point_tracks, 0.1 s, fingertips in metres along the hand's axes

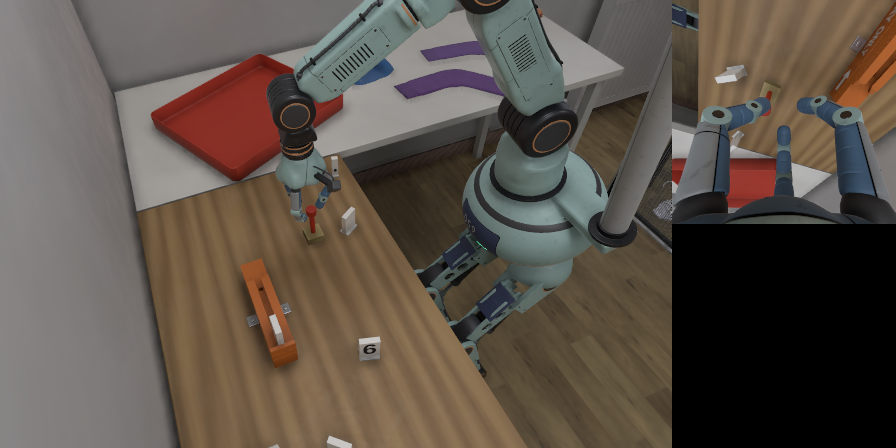R -61 -37 994, 6 65 76, -96 24 -14, 36, tips 0 -26 147, 22 13 147, -22 13 146. Base. Camera 879, -3 -66 -75
0: (298.7, 161.2, 0.903)
1: (318.5, 201.6, 0.998)
2: (292.1, 208.1, 0.991)
3 thumb: (0.000, -0.026, 0.147)
4 index: (0.022, 0.013, 0.147)
5 middle: (-0.022, 0.013, 0.146)
base: (0.000, 0.000, 0.000)

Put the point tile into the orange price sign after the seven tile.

0: (307.8, 138.9, 0.944)
1: (326.2, 179.7, 1.039)
2: (300.5, 185.4, 1.032)
4 index: (0.023, 0.013, 0.146)
5 middle: (-0.023, 0.013, 0.146)
